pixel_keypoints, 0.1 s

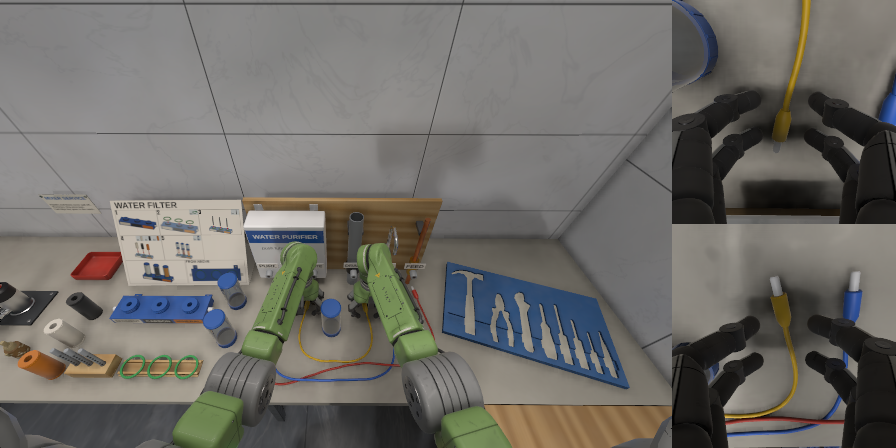R 96 268 850, 0 71 70, 100 0 -1, 39, tips 18 -27 146, 18 28 146, -18 27 146, -18 -28 146. L -97 267 873, -1 71 70, -100 -1 0, 39, tips 19 27 146, 18 -27 147, -18 -27 147, -18 27 147. Base. Camera 827, 0 -71 -71

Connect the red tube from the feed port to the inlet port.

R535594433521627441541628439t500499500i500500500m500500500r500499500 L465589490461620491476620491t500500500i500500500m500500500r500500500 B500500500
